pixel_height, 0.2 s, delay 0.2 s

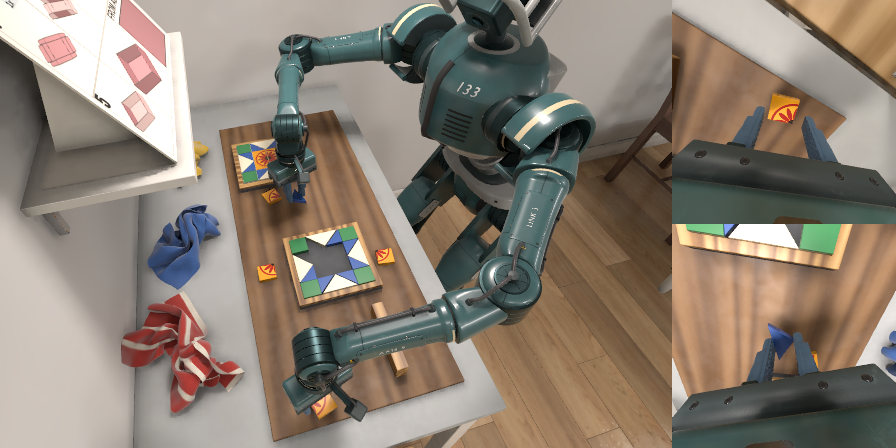R -111 765 735, 0 100 0, -80 0 -60, 27. L -35 790 237, 0 100 1, -83 1 -56, 53. Base. Camera 842, -1 77 64, 100 1 0

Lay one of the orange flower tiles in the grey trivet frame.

R305220076500468500490 L320397050500502500500 B500500500
